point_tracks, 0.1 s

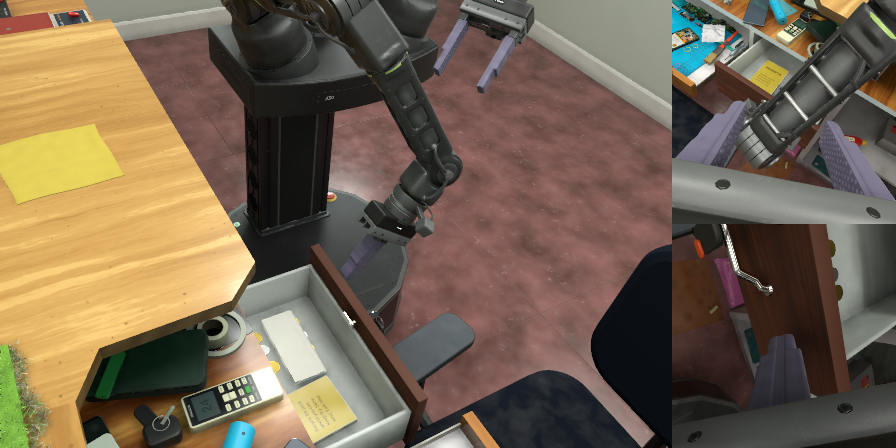R 25 89 1169, -60 74 30, -65 -23 -73, 0. L 208 -246 1026, -51 86 -6, -80 -45 39, 70. Camera 1578, 7 -73 -68
0: (388.0, 222.6, 1.133)
1: (351.6, 270.9, 1.177)
2: (344.9, 269.0, 1.162)
10: (496.3, 13.6, 1.034)
11: (436.9, 64.7, 1.044)
12: (484.9, 84.0, 1.009)

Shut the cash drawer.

0: (379.6, 225.6, 1.126)
1: (343.4, 274.0, 1.170)
2: (336.6, 272.2, 1.155)
10: (496.2, 13.6, 1.034)
11: (436.8, 64.7, 1.044)
12: (484.7, 84.0, 1.009)
